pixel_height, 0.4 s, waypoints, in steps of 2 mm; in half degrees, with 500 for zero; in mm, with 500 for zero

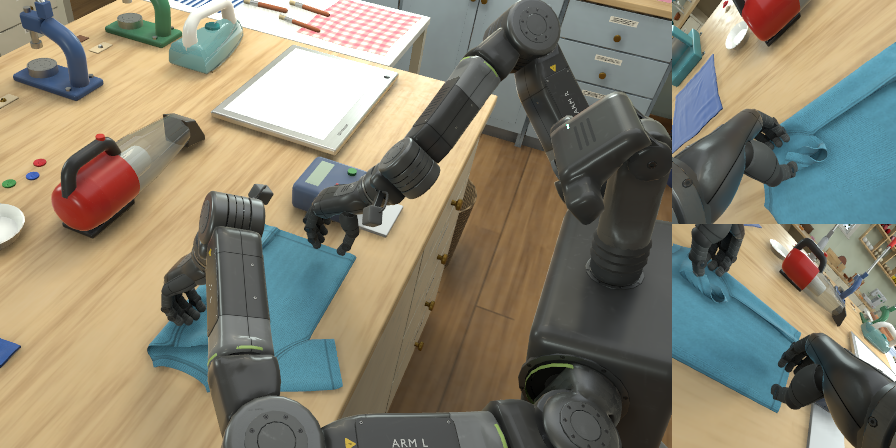R 43 720 765, -2 100 1, -92 -3 38, 28, tips 15 25 124, 21 68 125, 4 68 125, -12 69 121, -28 71 110. L -139 728 612, 22 97 -10, 89 -24 -38, 32, tips 15 -23 124, 21 -71 125, 4 -70 125, -13 -71 121, -28 -73 109. Camera 1649, 5 66 75, 100 -7 0

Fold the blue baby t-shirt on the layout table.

R332245464498500497501t500500500i501501500l500500500 L295343468506484515501t500500500i500499499m500500500l500500500
